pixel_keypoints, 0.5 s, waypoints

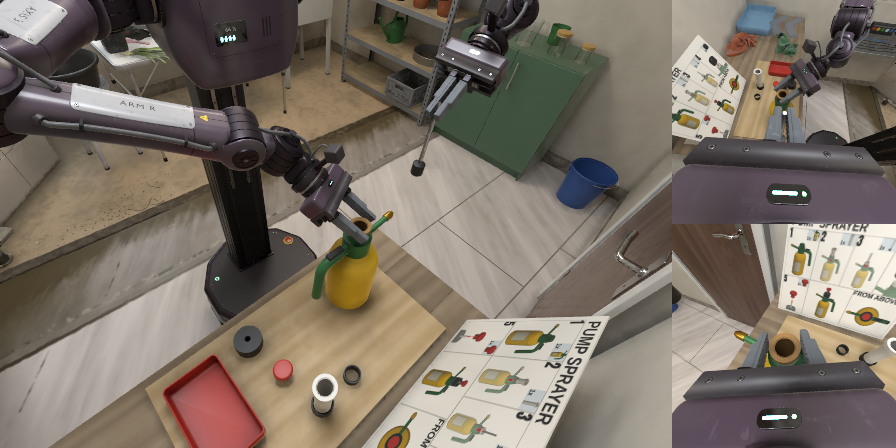R 54 4 624, 73 61 30, -33 70 -63, 45. L 175 -197 578, -61 79 2, -71 -56 42, 7. Base. Camera 729, 7 -65 -76

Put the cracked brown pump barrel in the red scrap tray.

R480433483532481478525510490 L641249500594327498603334502 B500500500
